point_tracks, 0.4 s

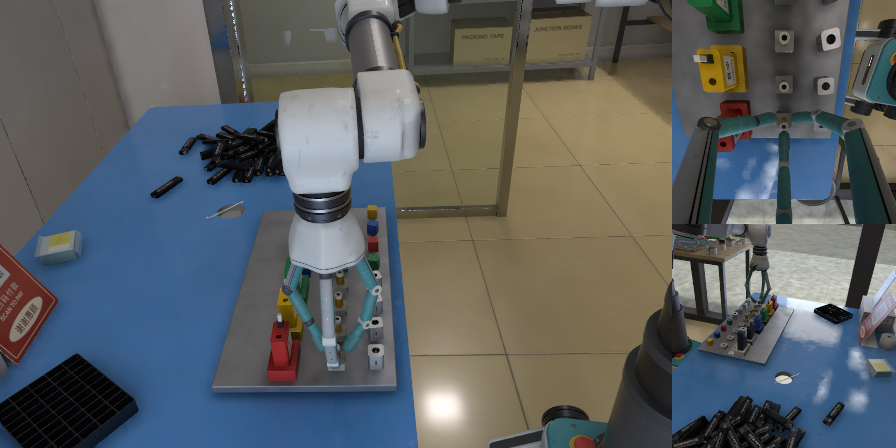R -1 155 681, 6 84 54, 85 24 -48, 21, tips 0 -17 199, 15 9 200, -14 8 200. Base. Camera 538, -6 -84 -54
0: (327.9, 271.0, 0.617)
1: (320.9, 342.0, 0.691)
2: (348.6, 353.5, 0.671)
3: (0.000, -0.017, 0.199)
4: (0.015, 0.009, 0.200)
5: (-0.014, 0.008, 0.200)
base: (0.000, 0.000, 0.000)

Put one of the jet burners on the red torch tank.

0: (327.8, 271.1, 0.617)
1: (324.3, 343.5, 0.689)
2: (344.7, 352.0, 0.674)
3: (0.000, -0.013, 0.199)
4: (0.010, 0.006, 0.200)
5: (-0.010, 0.005, 0.200)
